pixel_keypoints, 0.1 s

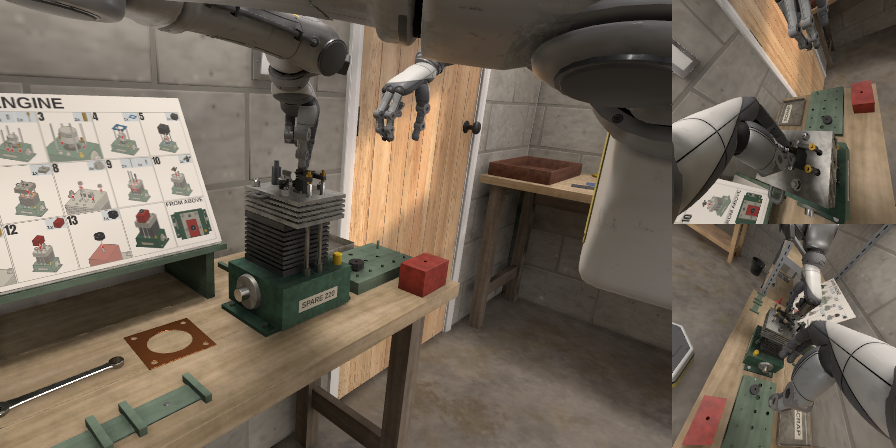R 140 -188 915, -7 95 29, -85 10 -51, 61, tips 12 12 134, 25 90 136, 7 90 136, -11 44 72. L -58 -112 785, -6 96 28, -10 27 -96, 1, tips 16 -37 134, 17 -62 135, 7 -47 73, -11 -44 65. Base. Camera 422, 6 -95 -29

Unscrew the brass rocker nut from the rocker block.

R572274500581364501549364498t500500500i500500500r500500500 L470301499469407504466404497t500490497i501510496m500500498r500499497 B500500500
